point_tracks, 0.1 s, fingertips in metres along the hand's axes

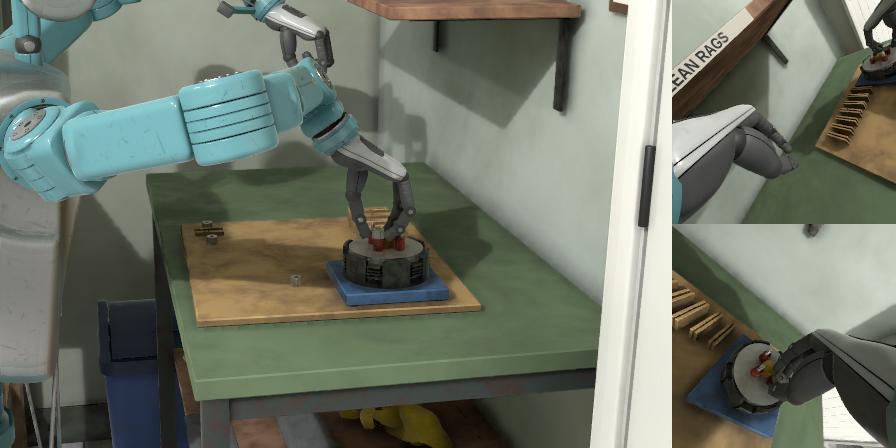R 57 6 1549, -2 95 30, 100 -1 8, 17, tips 15 31 125, 24 62 125, 6 63 126. L -41 -244 1914, 16 96 24, -95 8 31, 1, tips 16 -35 124, 16 -59 125, 7 -43 74. Base. Camera 561, 1 -96 -29
0: (378.3, 142.7, 1.513)
1: (362.8, 227.5, 1.547)
2: (389.1, 227.3, 1.550)
3 thumb: (0.015, 0.031, 0.125)
4 index: (0.024, 0.062, 0.125)
5 middle: (0.006, 0.063, 0.126)
10: (299.4, 10.1, 1.885)
11: (305.2, 81.2, 1.917)
12: (316.7, 79.8, 1.911)
13 thumb: (0.016, -0.035, 0.124)
14 index: (0.016, -0.059, 0.125)
15 middle: (0.007, -0.043, 0.074)
base: (0.000, 0.000, 0.000)

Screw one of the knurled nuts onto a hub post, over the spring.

0: (378.3, 142.7, 1.513)
1: (365.6, 227.5, 1.548)
2: (386.3, 227.3, 1.550)
3 thumb: (0.015, 0.037, 0.125)
4 index: (0.023, 0.058, 0.126)
5 middle: (0.006, 0.057, 0.126)
10: (299.3, 9.9, 1.885)
11: (305.0, 81.1, 1.917)
12: (316.8, 79.6, 1.911)
13 thumb: (0.016, -0.034, 0.124)
